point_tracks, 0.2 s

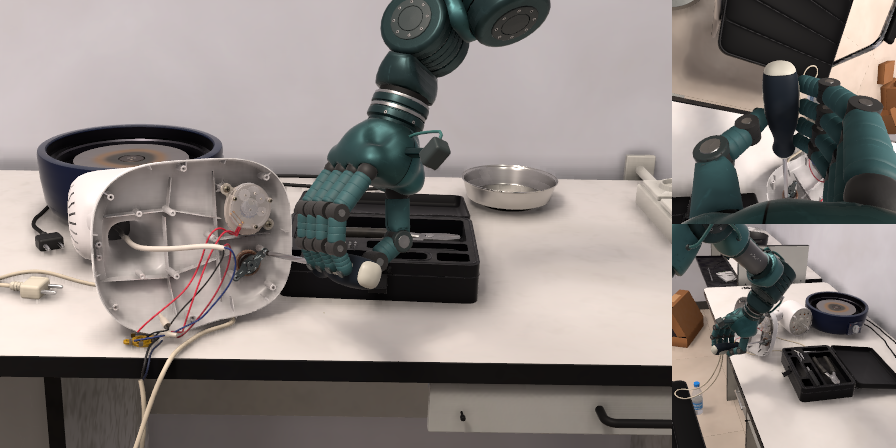R 10 37 1057, -33 94 -10, -81 -34 -47, 24, tips 0 -23 145, 35 19 146, 12 19 146, -12 18 146, -35 16 146. Camera 510, 2 -94 -33
0: (384.1, 148.6, 1.069)
1: (362.5, 267.1, 1.067)
2: (327.1, 253.2, 1.047)
3: (0.000, -0.023, 0.145)
4: (0.035, 0.019, 0.146)
5: (0.012, 0.019, 0.146)
6: (-0.012, 0.018, 0.146)
7: (-0.035, 0.016, 0.146)

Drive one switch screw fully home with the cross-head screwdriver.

0: (395.4, 154.5, 1.077)
1: (356.6, 266.1, 1.066)
2: (334.4, 253.6, 1.053)
3: (0.000, 0.004, 0.133)
4: (0.035, 0.006, 0.142)
5: (0.012, 0.005, 0.140)
6: (-0.012, 0.007, 0.142)
7: (-0.035, 0.006, 0.143)
